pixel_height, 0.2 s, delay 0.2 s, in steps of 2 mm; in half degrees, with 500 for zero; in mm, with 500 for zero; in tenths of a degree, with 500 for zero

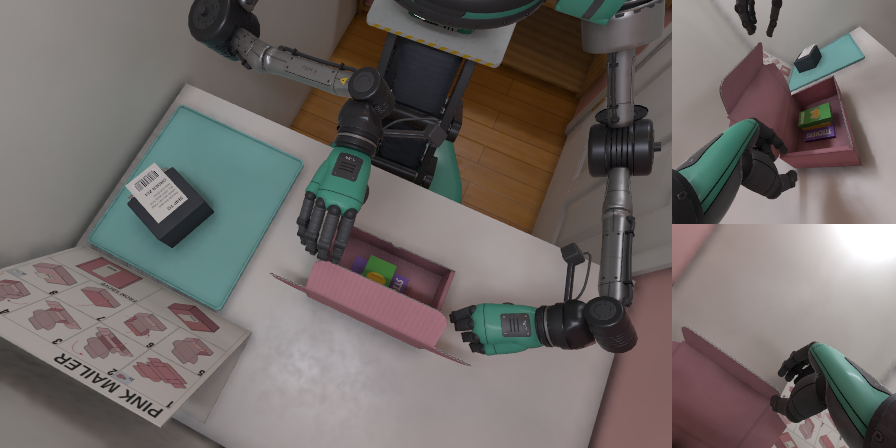R -3 599 145, -20 75 -63, -25 -66 -71, 29, tips 15 25 124, 20 69 126, 4 69 125, -13 70 122, -28 71 109. L 226 757 51, -18 98 3, 98 18 1, 15, tips 15 -26 124, 15 -69 125, 7 -43 72, -10 -41 62, -22 -40 57. Base. Camera 1696, -1 96 29, 100 1 0

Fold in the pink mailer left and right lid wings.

R291230542508495464501t500500500i500500500m500500500r500500500l500501500 L488331484532462514501t500500500i500501500m500500501r500500503l501500502 B500500500
